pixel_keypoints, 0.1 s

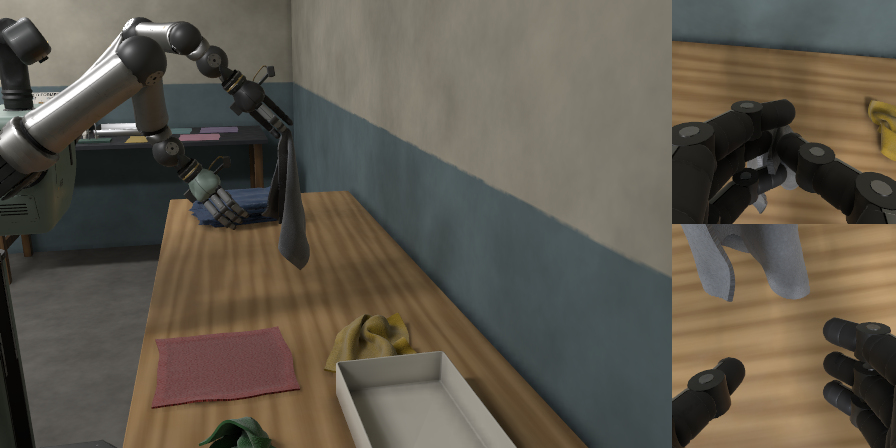R -256 -26 1619, 68 66 32, 12 33 -94, 50, tips 0 -34 145, 23 33 147, 0 33 146, -23 33 147. L -138 -246 1593, 70 63 34, 20 29 -94, 1, tips 0 5 142, 23 -3 144, 0 -14 147, -23 -4 144. Base. Camera 674, 0 -96 -29

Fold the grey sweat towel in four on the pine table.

R370436511405474513406486509t500500500i500500500m500500500r500500500 L413308498448358501447356497t500493496i500500500m500511496r500500500 B500500500
